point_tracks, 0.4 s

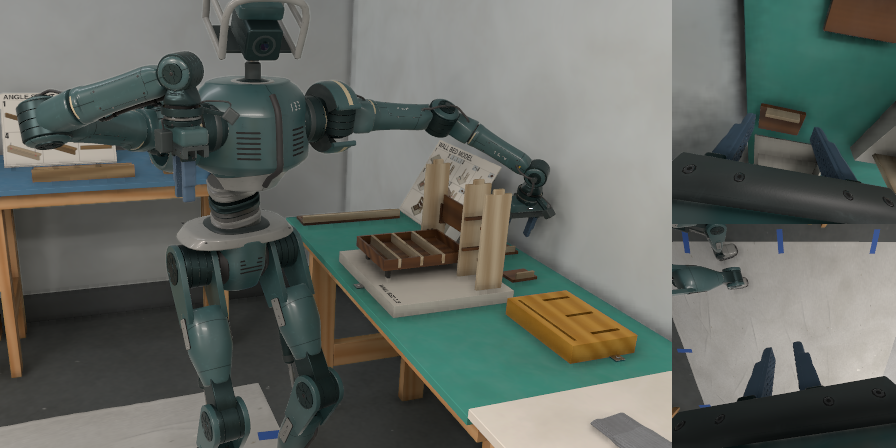R -264 -55 1240, -3 95 32, 55 29 -79, 24. L 516 26 2047, -14 78 61, -95 7 -30, 70. Base. Camera 744, 3 -95 -32
0: (181.7, 123.3, 1.202)
1: (179.4, 188.2, 1.258)
2: (189.0, 194.6, 1.223)
10: (526.2, 198.5, 1.974)
11: (500.0, 233.0, 2.033)
12: (527.4, 230.8, 2.060)
base: (0.000, 0.000, 0.000)

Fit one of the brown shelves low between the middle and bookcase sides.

0: (181.6, 123.5, 1.202)
1: (179.2, 188.4, 1.258)
2: (188.8, 194.8, 1.223)
10: (525.1, 201.7, 1.984)
11: (499.0, 236.0, 2.043)
12: (526.2, 233.6, 2.071)
